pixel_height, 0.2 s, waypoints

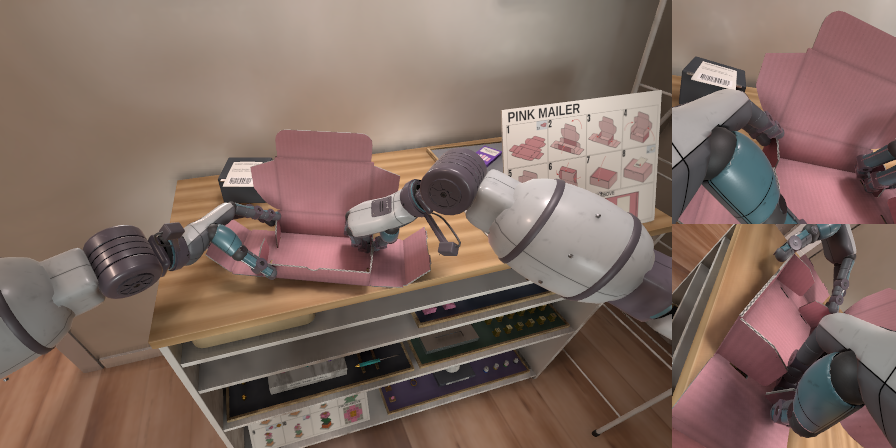R 71 490 502, 3 92 38, -99 -1 12, 0, tips 21 44 153, 29 61 153, 6 64 153. L -133 455 474, 80 58 14, 9 11 -99, 119, tips 23 15 151, 31 -127 154, 5 -130 155. Base. Head 0 41. Camera 514, 0 65 76, 100 0 0

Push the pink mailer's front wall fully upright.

R368251001499499499501t502515496i500494498m499500500 L279243048495481503500t497495501i499499500m500500500 B500500500 E503499
